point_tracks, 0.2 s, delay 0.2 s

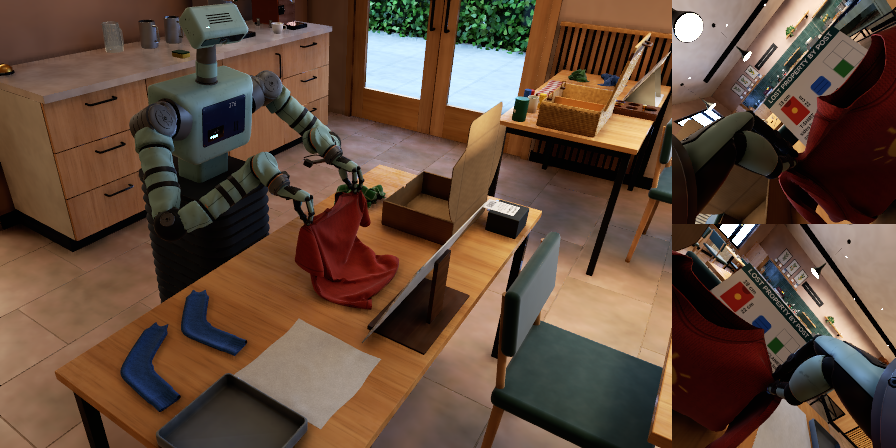R -73 -9 1495, 30 92 26, 77 -7 -64, 0, tips 13 26 104, 18 38 104, 4 37 104. L 62 -105 1668, 30 91 27, -77 7 63, 0, tips 10 -31 104, 18 -37 104, 3 -38 105. Base. Camera 968, 2 -87 -50
0: (294.7, 179.4, 1.464)
1: (306.0, 220.2, 1.502)
2: (311.3, 219.7, 1.489)
3: (0.013, 0.026, 0.104)
4: (0.018, 0.038, 0.104)
5: (0.004, 0.037, 0.104)
10: (343.2, 152.3, 1.636)
11: (352.3, 189.5, 1.675)
12: (357.5, 188.8, 1.662)
13: (0.010, -0.031, 0.104)
14: (0.018, -0.037, 0.104)
15: (0.003, -0.038, 0.105)
base: (0.000, 0.000, 0.000)

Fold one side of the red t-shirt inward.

0: (284.8, 187.7, 1.497)
1: (294.5, 227.3, 1.539)
2: (299.7, 227.2, 1.527)
3: (0.018, 0.062, 0.085)
4: (0.014, 0.016, 0.090)
5: (0.004, 0.029, 0.098)
10: (333.2, 160.1, 1.671)
11: (341.0, 196.3, 1.713)
12: (346.0, 195.9, 1.701)
13: (0.017, -0.063, 0.086)
14: (0.014, -0.017, 0.091)
15: (0.005, -0.027, 0.098)
base: (0.000, 0.000, -0.001)
